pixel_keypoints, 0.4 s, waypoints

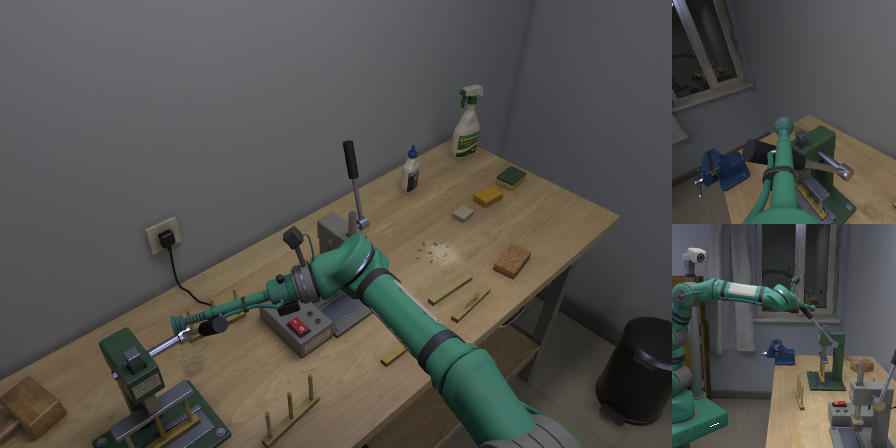R -258 163 883, -95 31 0, -20 -63 75, 40. Camera 1089, 0 -77 -64

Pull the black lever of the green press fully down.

R421649501351707501351664502
